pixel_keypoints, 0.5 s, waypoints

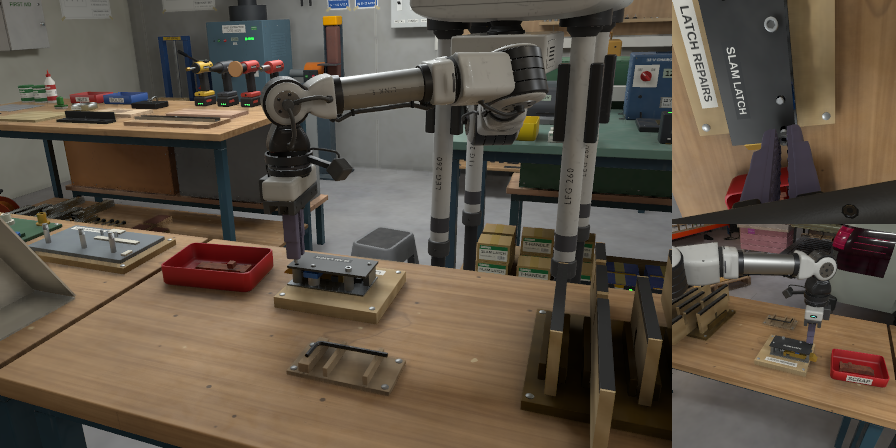R -62 38 885, 4 94 33, -26 33 -91, 8. Base. Camera 404, -4 -94 -33

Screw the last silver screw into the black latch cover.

R453430503462540499457547507 B500500500
